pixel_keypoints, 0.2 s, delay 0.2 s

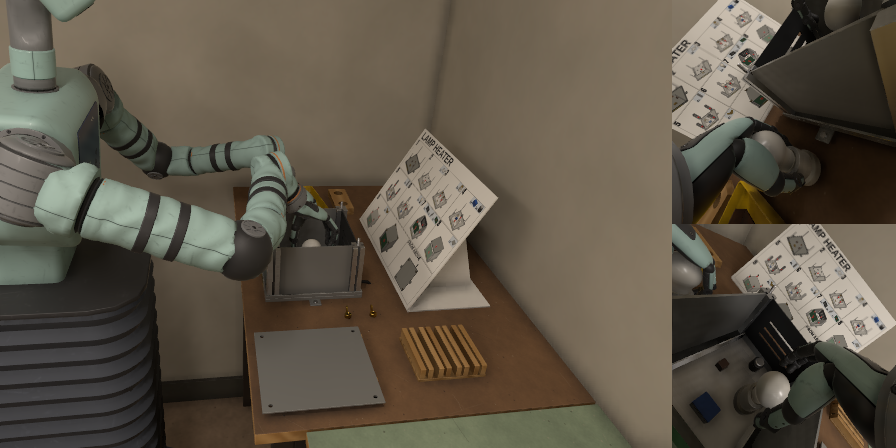R -53 42 1237, -8 89 46, 94 -9 33, 66, tips 13 0 104, 20 79 106, 6 79 105. L -90 0 1444, -8 88 46, -98 -16 15, 28, tips 13 -18 104, 20 -59 105, 5 -58 105. Base. Camera 708, 8 -89 -46

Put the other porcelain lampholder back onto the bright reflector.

R482400454460485456497480455t500500500i500500500m500501500 L466422494458486493470490495t501485497i499508498m500507498 B500500500
